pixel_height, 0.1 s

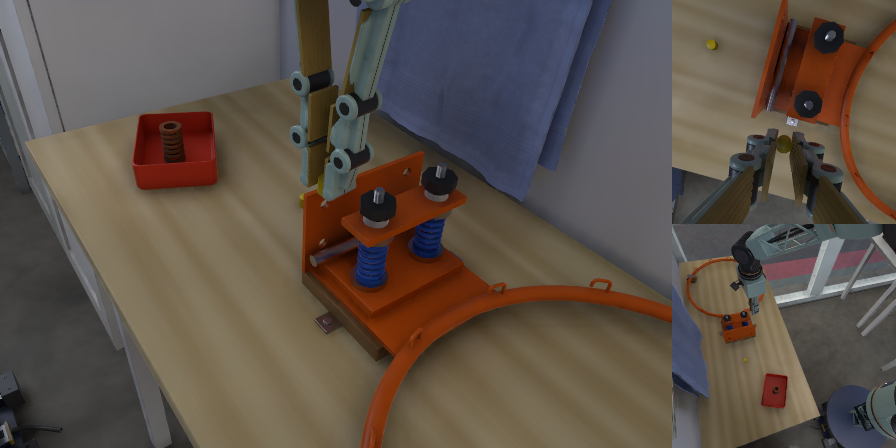R 8 269 426, -2 100 0, 70 1 -71, 16. Camera 465, 3 62 78, 100 -5 0

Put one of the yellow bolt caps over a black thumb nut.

R371156199500500498484
